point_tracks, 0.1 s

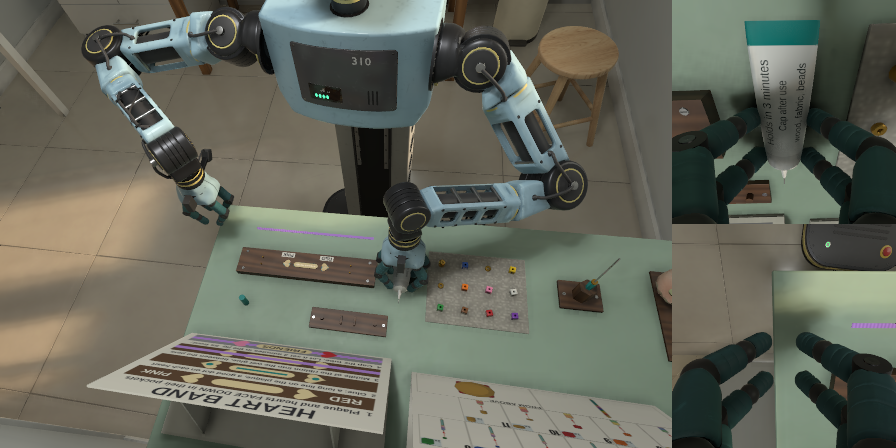R -277 -24 969, 10 50 86, 98 7 -16, 18, tips 19 -17 131, 19 17 131, -19 17 131, -19 -17 131. L 138 114 898, 8 64 76, 97 12 -20, 32, tips 19 24 131, 19 -25 131, -19 -21 131, -19 22 131. Base. Camera 862, -10 -50 -86
0: (192.9, 181.7, 0.866)
1: (205.4, 212.1, 0.972)
2: (221.1, 213.2, 0.966)
3: (0.019, -0.017, 0.131)
4: (0.019, 0.017, 0.131)
5: (-0.019, 0.017, 0.131)
6: (-0.019, -0.017, 0.131)
10: (403.0, 242.6, 0.807)
11: (413.0, 278.9, 0.893)
12: (388.0, 275.4, 0.903)
13: (0.019, 0.024, 0.131)
14: (0.019, -0.025, 0.131)
15: (-0.019, -0.021, 0.131)
16: (-0.019, 0.022, 0.131)
base: (0.000, 0.000, 0.000)

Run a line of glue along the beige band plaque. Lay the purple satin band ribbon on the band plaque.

0: (193.9, 182.2, 0.866)
1: (206.3, 212.5, 0.972)
2: (222.0, 213.7, 0.966)
4: (0.019, 0.018, 0.131)
5: (-0.019, 0.018, 0.131)
6: (-0.019, -0.018, 0.131)
10: (402.9, 242.5, 0.807)
11: (409.2, 278.3, 0.895)
12: (391.6, 275.8, 0.902)
13: (0.019, 0.022, 0.130)
14: (0.019, -0.021, 0.130)
15: (-0.019, -0.019, 0.130)
16: (-0.019, 0.020, 0.130)
